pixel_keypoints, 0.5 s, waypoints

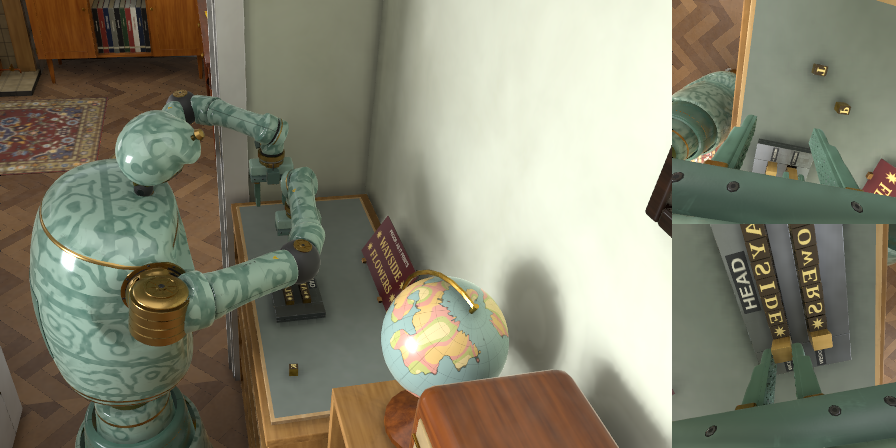R -102 73 1675, -6 82 57, -98 7 -21, 19. L -175 -64 1732, -6 82 57, 98 -7 21, 60. Base. Camera 1941, 5 -82 -58

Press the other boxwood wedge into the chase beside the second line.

R462489503466543502455545504 L435406500449462500420465500 B500500500
